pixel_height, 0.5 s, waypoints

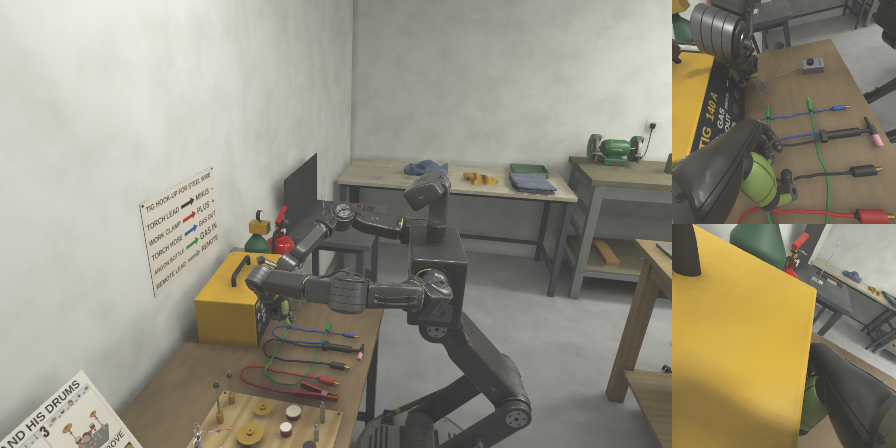R -197 901 1486, -23 97 4, 17 0 98, 1, tips 16 36 104, 18 58 107, 7 45 63, -10 44 56, -22 42 51. L -130 829 1184, 36 91 -22, 5 -26 -96, 15, tips 17 -26 106, 17 -68 108, 6 -43 74, -10 -40 66, -21 -39 60. Base. Camera 947, 0 38 92, 100 -1 0

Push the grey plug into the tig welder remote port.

R281293048500500500508t500492502i499507500m500499502r500500501l500500500 L290326117500500500501t500500500i500500500m500500501l500500500 B500500501
